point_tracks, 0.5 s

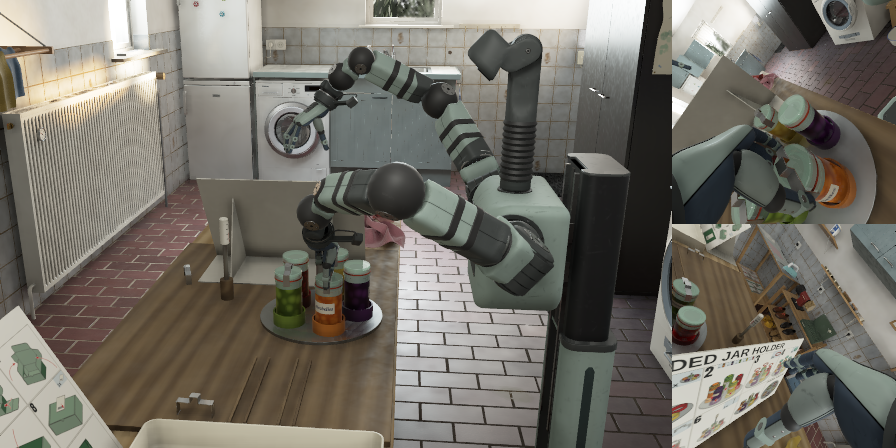R -73 -195 1804, 0 95 31, -94 10 -32, 81, tips 13 -10 103, 18 89 104, 3 90 105, -11 90 102. L -15 115 1503, 1 95 31, -12 31 -94, 41, tips 12 -2 104, 11 -74 105, 5 -38 53, -8 -36 47. Base. Camera 720, 0 -95 -31
0: (306.2, 100.2, 1.767)
1: (325.2, 145.8, 1.820)
2: (287.8, 148.5, 1.788)
3: (0.013, -0.010, 0.103)
4: (0.018, 0.089, 0.104)
5: (0.003, 0.090, 0.105)
6: (-0.011, 0.090, 0.102)
10: (327.3, 223.2, 1.466)
11: (326.1, 282.2, 1.474)
12: (329.9, 271.3, 1.532)
13: (0.012, -0.002, 0.104)
14: (0.011, -0.074, 0.105)
15: (0.005, -0.038, 0.053)
16: (-0.008, -0.036, 0.047)
base: (0.000, 0.000, 0.000)

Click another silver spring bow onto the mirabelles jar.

0: (306.0, 100.0, 1.766)
1: (325.0, 145.6, 1.820)
2: (287.6, 148.3, 1.788)
10: (327.2, 219.3, 1.462)
11: (326.9, 277.0, 1.477)
12: (329.7, 269.0, 1.520)
13: (0.014, -0.036, 0.100)
14: (0.015, -0.042, 0.099)
